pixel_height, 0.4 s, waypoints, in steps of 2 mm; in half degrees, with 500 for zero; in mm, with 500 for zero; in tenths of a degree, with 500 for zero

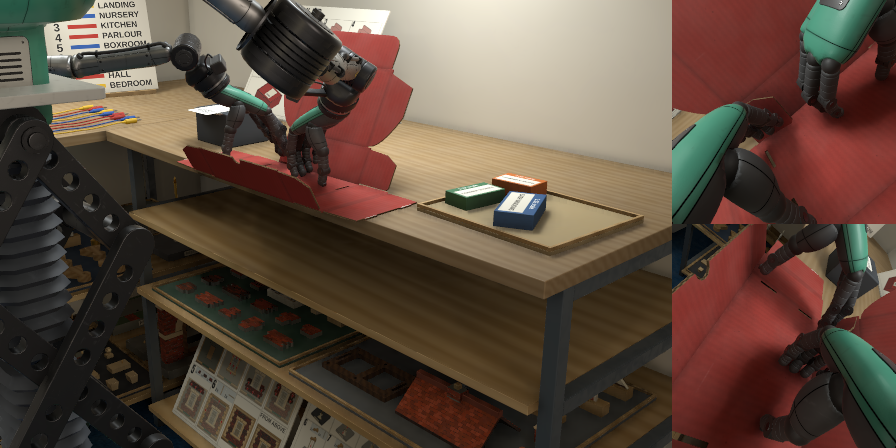R -52 368 1357, 0 100 1, -62 -1 79, 58, tips 15 10 124, 21 84 125, 4 83 125, -12 84 121, -28 86 109. L -154 348 1433, 7 99 -11, -87 1 -49, 96, tips 15 12 123, 22 -107 124, 4 -106 125, -12 -107 122, -28 -104 102. Base. Camera 1205, 0 32 95, 100 1 0

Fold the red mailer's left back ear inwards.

R309179414498500500498t501502501i500498500m500501500r500500500l501500500 L250139444500498500499t500500500i500501500m500500500l500500500 B500500500
